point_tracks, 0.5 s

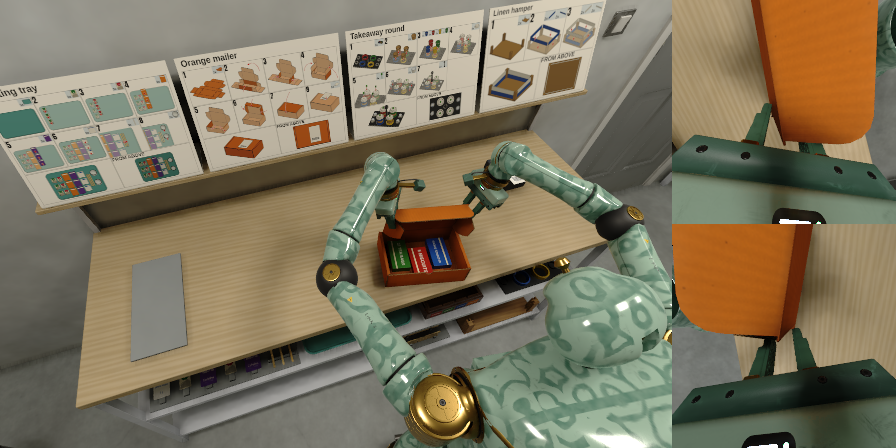R 386 -38 1068, -25 61 75, -45 -76 47, 24. L 166 -15 1051, 26 57 78, -28 82 -50, 35. Base. Camera 1007, -1 -61 -79
0: (490.0, 181.7, 0.978)
1: (471.4, 215.9, 1.058)
2: (462.1, 204.6, 1.079)
10: (386.2, 191.5, 0.958)
11: (390.7, 225.7, 1.038)
12: (394.4, 210.3, 1.065)
base: (0.000, 0.000, 0.000)

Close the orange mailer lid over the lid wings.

0: (491.9, 182.9, 0.979)
1: (470.7, 217.0, 1.055)
2: (465.6, 205.4, 1.082)
10: (386.3, 191.5, 0.958)
11: (390.8, 225.5, 1.038)
12: (394.5, 210.5, 1.065)
